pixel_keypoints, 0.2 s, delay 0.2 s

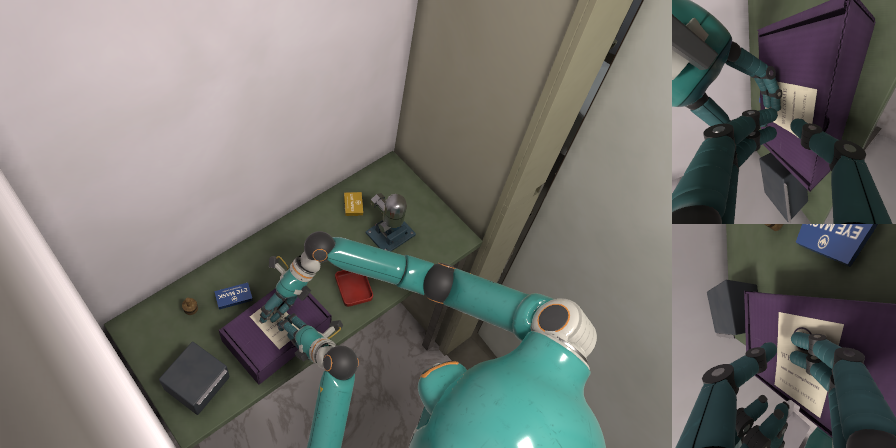R -164 223 1701, -54 73 42, 46 -16 87, 14, tips 0 -17 146, 12 16 147, -12 14 146. L -111 254 1660, -52 -16 84, 40 82 40, 14, tips 0 16 145, 12 -15 146, -12 -15 146. Base. Camera 1660, 3 -53 -85

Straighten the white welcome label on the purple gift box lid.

R457586506426641502437632509t500500500i500501501m500525505 L476681499456669500449648498t500508500i500493500m500493500 B500500500
